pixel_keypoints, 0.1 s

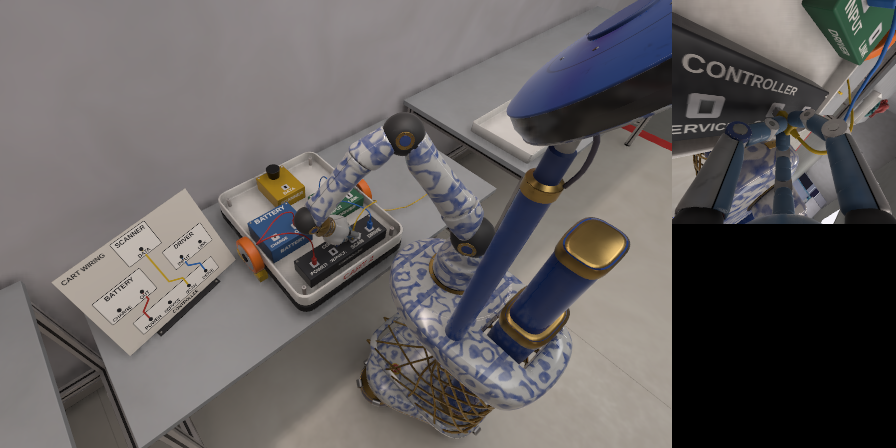R 45 34 1191, 47 17 86, 61 -77 -18, 7, tips 0 -5 144, 13 6 146, -14 7 146. Base. Camera 1824, 1 -64 -76

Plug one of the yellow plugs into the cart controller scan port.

R495505502512518501515512503t500502499i473494484m526494484
